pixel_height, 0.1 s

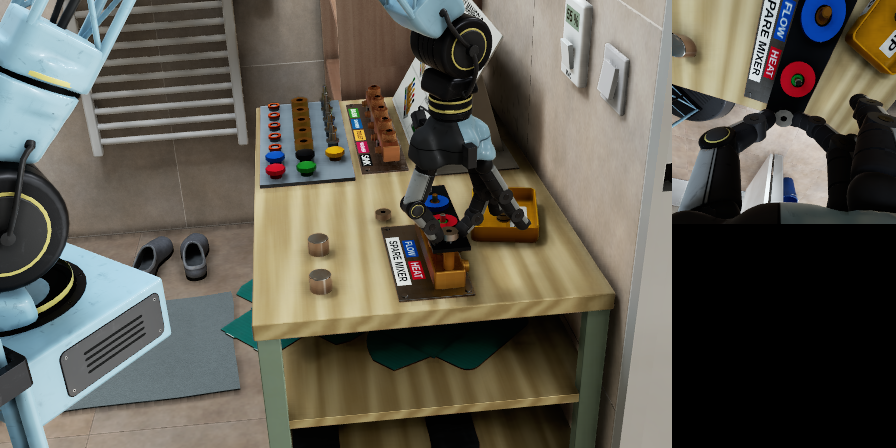R 132 617 1118, 0 100 1, 94 0 35, 20, tips 0 -23 175, 30 94 177, 0 20 177, -30 104 173. Camera 724, -3 47 88, 100 6 0

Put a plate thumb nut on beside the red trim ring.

R448226106500544500485t500510497i500500500m500484494r500503497
